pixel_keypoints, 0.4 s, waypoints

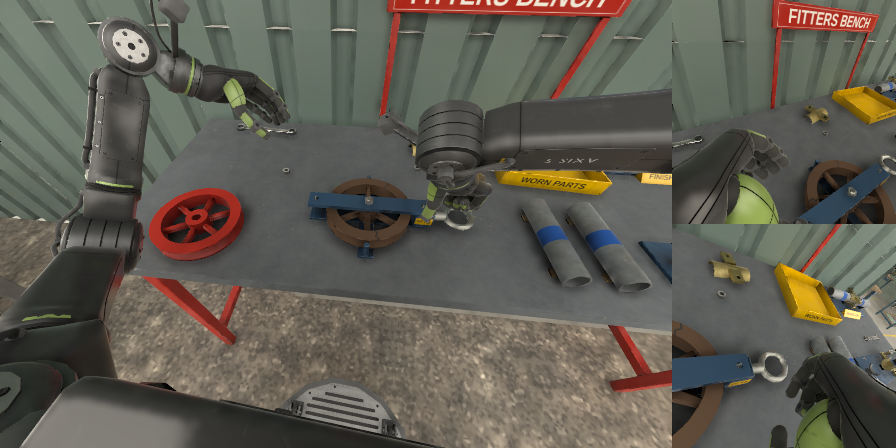R 196 -23 471, -1 65 76, 78 -47 41, 18, tips 17 24 107, 17 70 107, 6 43 74, -10 40 66, -21 39 60. L -122 -199 484, 63 66 41, -35 72 -60, 58, tips 15 -10 124, 21 -83 125, 4 -83 125, -12 -84 122, -27 -86 109. Base. Head 10 50. Camera 484, 0 -64 -76

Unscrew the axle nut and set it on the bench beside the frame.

R624401500593488497607473502t501500500i500500500m500500500r500500500l500501499 L387264500428361504446336497t500500500i500500500m500500500r500500500 B556504614
